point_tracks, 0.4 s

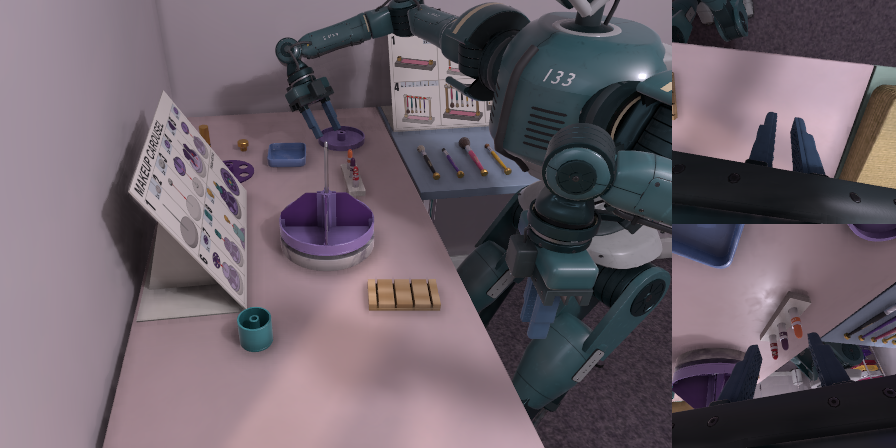R -23 -235 1385, 45 89 9, 71 -41 57, 52. L 233 113 653, 0 83 56, 1 56 -83, 17. Base. Camera 1441, 0 -83 -56
0: (304.1, 84.3, 1.374)
1: (315.4, 132.9, 1.364)
2: (336.2, 123.8, 1.406)
10: (557.0, 235.9, 0.586)
11: (538.6, 330.8, 0.638)
12: (529.0, 308.5, 0.668)
base: (0.000, 0.000, 0.000)

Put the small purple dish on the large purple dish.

0: (304.0, 84.4, 1.374)
1: (315.3, 133.0, 1.364)
2: (336.1, 123.8, 1.406)
10: (556.6, 235.9, 0.586)
11: (538.3, 330.8, 0.638)
12: (528.6, 308.5, 0.668)
base: (-0.004, -0.016, -0.001)
